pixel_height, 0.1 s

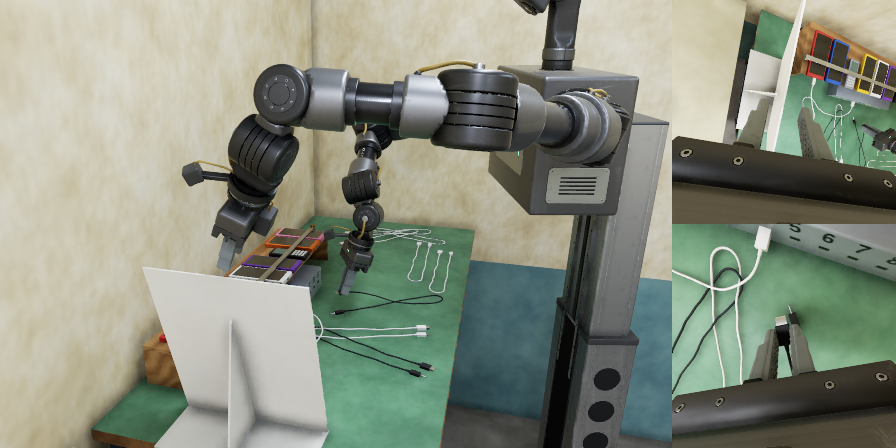R 20 651 1353, -30 95 -8, -25 0 97, 15. L -166 331 812, -33 87 36, 27 -27 92, 35. Base. Camera 732, 0 33 94, 100 0 0

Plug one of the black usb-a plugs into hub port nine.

R341275090500528500485 L230252402500500500500 B500500500
